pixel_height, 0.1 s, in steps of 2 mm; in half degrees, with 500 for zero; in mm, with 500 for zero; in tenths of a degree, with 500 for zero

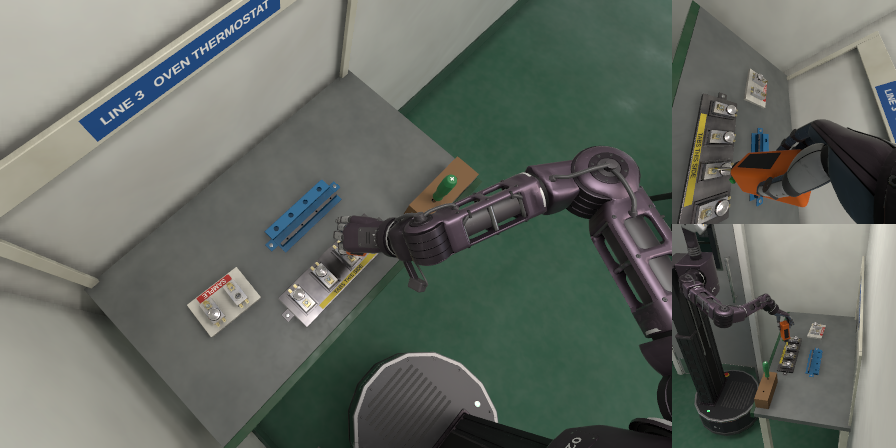R 94 771 228, 8 93 36, -100 8 0, 36, tips 19 13 107, 20 62 106, 2 60 104, -11 58 104, -24 79 90. Base. Camera 1824, 6 95 32, 100 -6 0

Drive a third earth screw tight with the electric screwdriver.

R358240524500500500485t495534492i499486497m501488495r501490497l500500500 B500500500
